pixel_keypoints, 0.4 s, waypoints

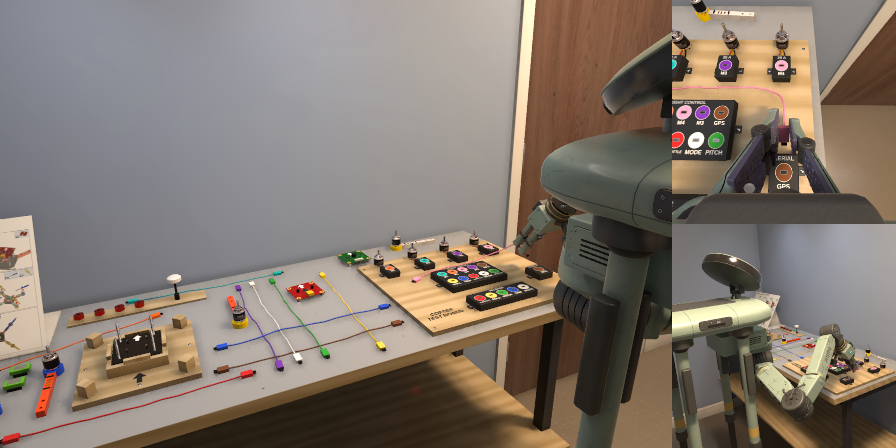R 505 54 1226, -21 58 79, 92 -15 36, 13. Base. Camera 539, -5 -95 -31

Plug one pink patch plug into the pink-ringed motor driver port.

R711491501683531502690529499 B500500500
